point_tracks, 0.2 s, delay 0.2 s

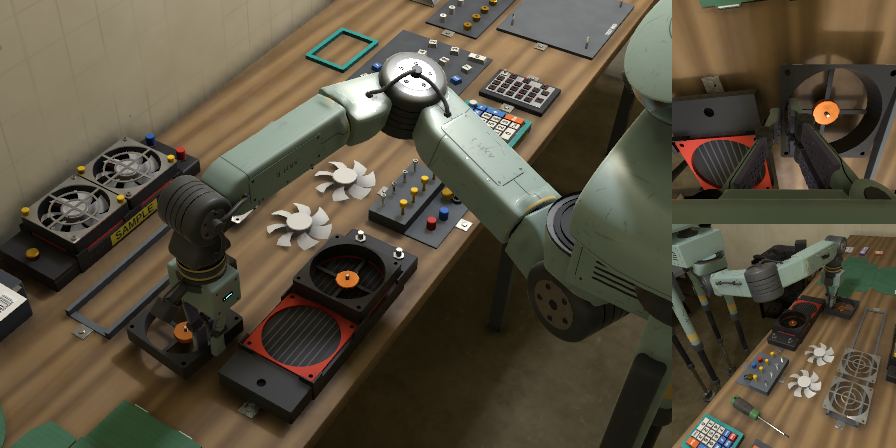R -174 163 1260, -1 73 68, -78 -43 45, 8. Base. Camera 1025, 1 -73 -68
0: (203.4, 280.6, 1.179)
1: (218.4, 344.2, 1.254)
2: (204.3, 334.6, 1.267)
base: (0.000, 0.000, 0.000)

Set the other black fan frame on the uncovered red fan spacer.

0: (230.3, 256.4, 1.144)
1: (241.2, 321.4, 1.222)
2: (230.4, 314.4, 1.231)
